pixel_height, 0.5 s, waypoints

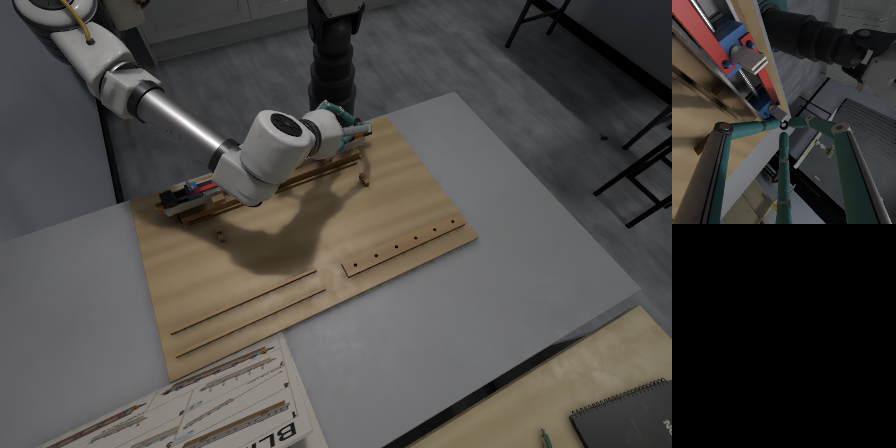R 55 517 528, 44 55 70, 34 -83 44, 15, tips 0 -13 199, 13 7 200, -13 7 200. Base. Camera 607, 3 87 49, 100 -3 0

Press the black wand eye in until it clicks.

R350124106464468475502t500498501i500500500m500500500 B500500500
